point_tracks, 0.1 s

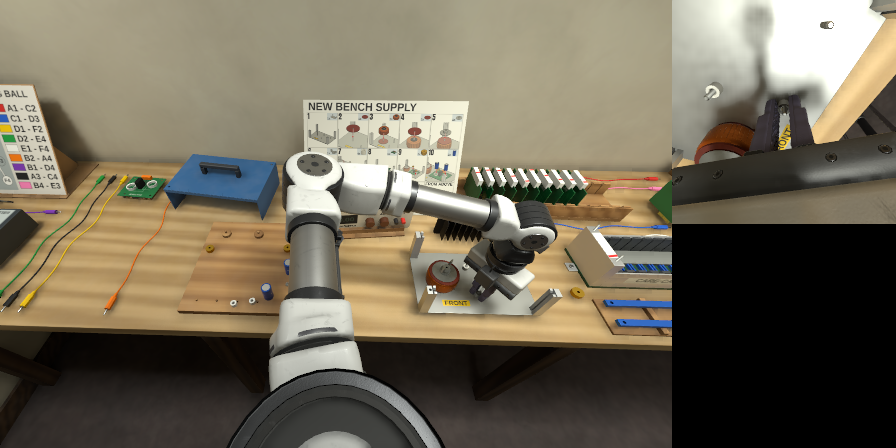R 319 151 650, 0 67 75, 57 61 -55, 12. Base. Head 0 48. Camera 609, 0 -67 -74
0: (501.4, 260.4, 0.560)
1: (472.5, 285.9, 0.659)
2: (484.8, 296.7, 0.641)
base: (0.000, 0.000, 0.000)
head: (-0.001, 0.839)

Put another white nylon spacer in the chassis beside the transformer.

0: (501.4, 260.4, 0.560)
1: (469.9, 283.6, 0.662)
2: (487.6, 299.1, 0.637)
